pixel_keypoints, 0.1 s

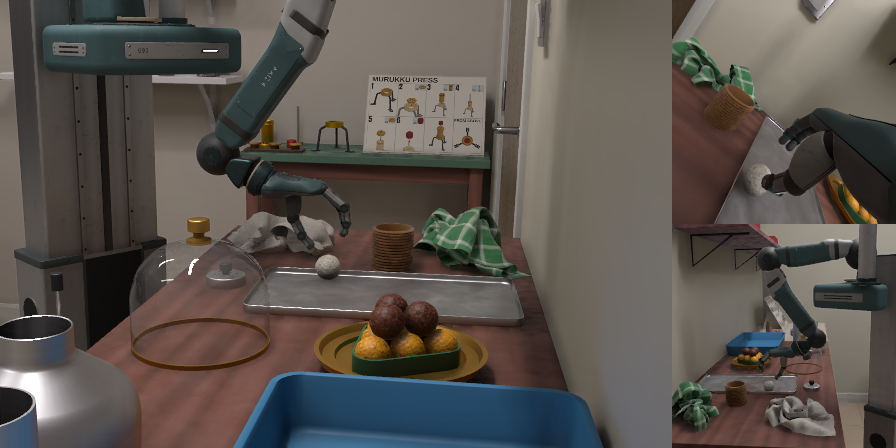R -18 19 1452, 40 91 12, 90 -37 -25, 51, tips 15 14 124, 21 80 125, 4 80 125. Camera 419, 1 -98 -22

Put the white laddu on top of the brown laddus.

R461430501471534501507512501t500500500i500500500m500500500
